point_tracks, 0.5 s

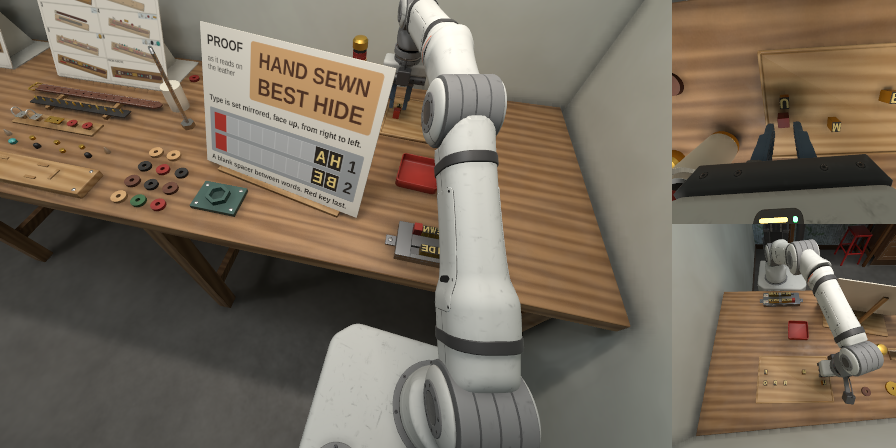R 175 -338 821, 0 56 83, 97 21 -14, 26. Base. Camera 541, 0 -56 -83
0: (406.2, 58.7, 0.722)
1: (389.3, 101.3, 0.824)
2: (405.7, 103.8, 0.818)
base: (0.000, 0.000, 0.000)

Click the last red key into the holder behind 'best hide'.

0: (405.5, 59.5, 0.724)
1: (388.7, 101.9, 0.827)
2: (405.0, 104.4, 0.820)
